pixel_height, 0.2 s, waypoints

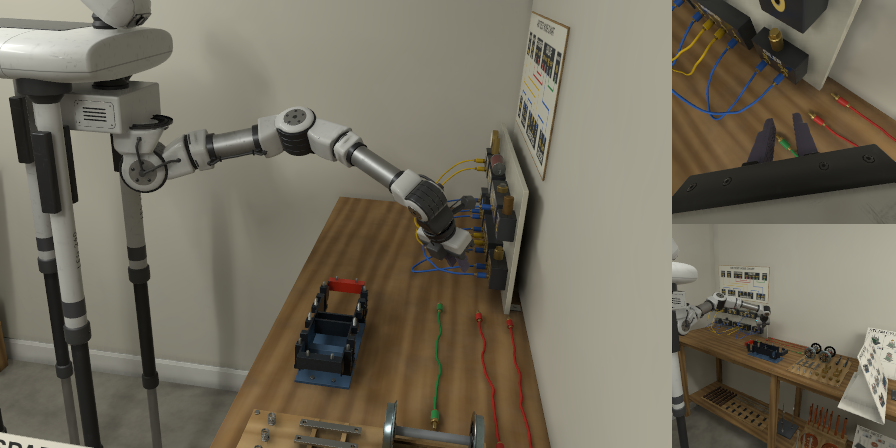R 297 595 1279, 45 79 41, 68 0 -74, 25. Base. Camera 717, 1 37 93, 100 -4 0

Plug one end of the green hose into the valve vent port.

R453268117499476501500 B500500500
